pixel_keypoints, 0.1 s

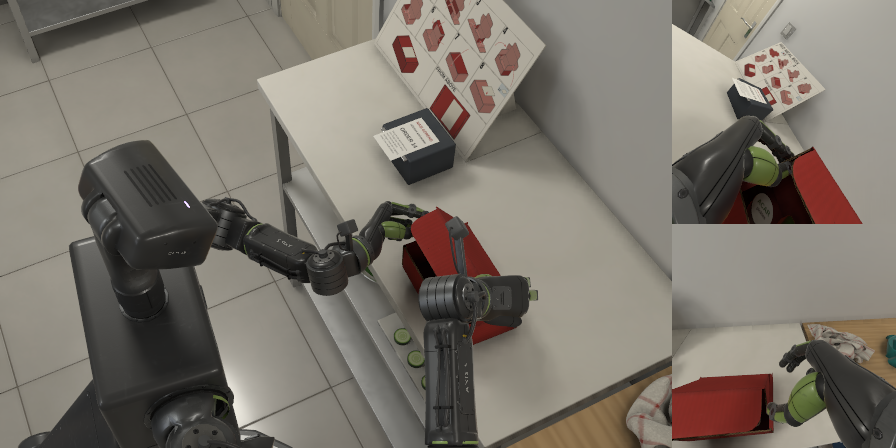R 252 105 1391, -3 8 100, 100 0 3, 56, tips 15 11 124, 24 82 125, 6 83 125, -10 40 66, -21 39 59. L 172 -4 1589, 99 0 12, 7 77 -63, 0, tips 15 -37 125, 22 -51 126, 6 -52 124, -10 -43 55, -22 -41 50. Base. Camera 2244, -2 -60 -80

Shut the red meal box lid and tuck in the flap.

R669567507626587504676579506t500501500m500500500r500500500l500500500 L528494501593502501591490501t501481493i498513495m500503499r500501500l500500500 B500500500
